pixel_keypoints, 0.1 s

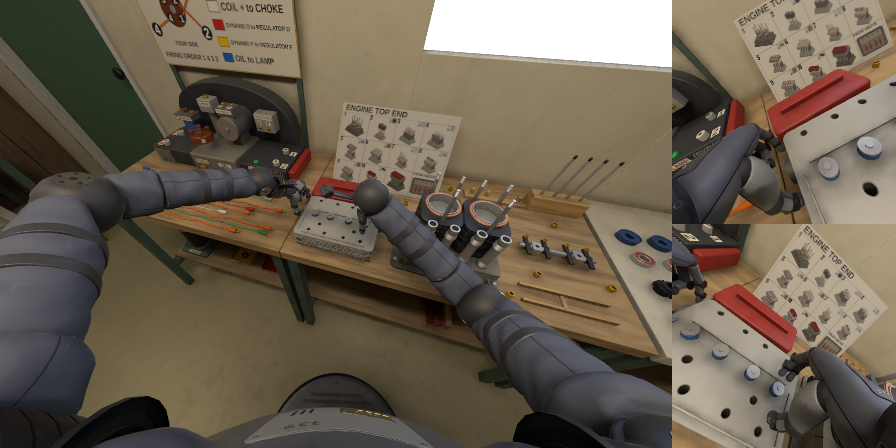R 86 -6 670, 0 65 76, 29 -72 62, 51, tips 14 14 124, 24 80 126, 6 80 125, -10 40 66, -21 39 59. L -110 -60 771, 21 64 73, -29 76 -58, 43, tips 15 -7 125, 15 -86 126, 6 -44 74, -10 -40 66, -22 -39 60. Base. Head 2 49. Camera 609, 0 -65 -76

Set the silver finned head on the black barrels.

R531454511524514505530485513t500500500i500500500m500500500r500500500l500500500 L457440523465491517473469523t500500500i500500500m500500500r500500500l500500500 B500500500
